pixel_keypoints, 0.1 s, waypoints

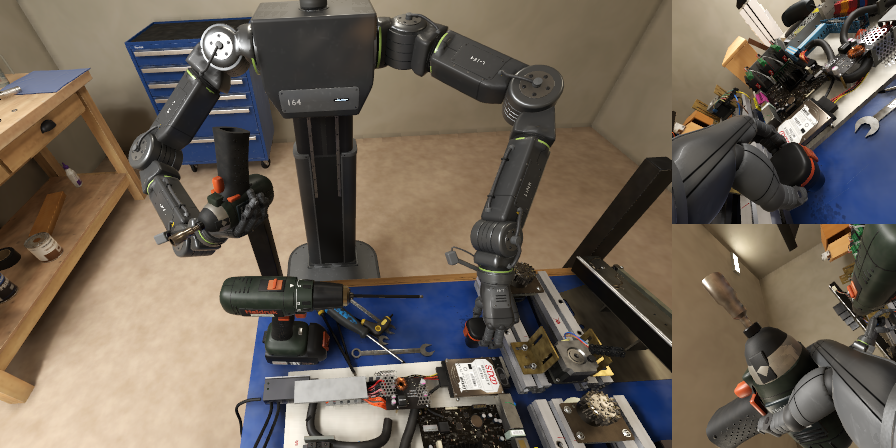R -160 -52 527, 33 -80 -51, 80 52 -31, 48, tips 12 7 106, 17 79 107, 4 56 106, -11 66 102, -23 69 92. L 300 218 664, 3 71 71, -3 -71 71, 41, tips 13 -12 104, 20 -65 105, 5 -65 105, -8 -33 50, -18 -33 45. Camera 699, -4 -71 -71

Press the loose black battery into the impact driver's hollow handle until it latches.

R390533498390438494413462502t504531497i500491501m500492498r500500500l500499500 L662608499639640492647671507t502474494i499513498m500513497r500500499l500500499
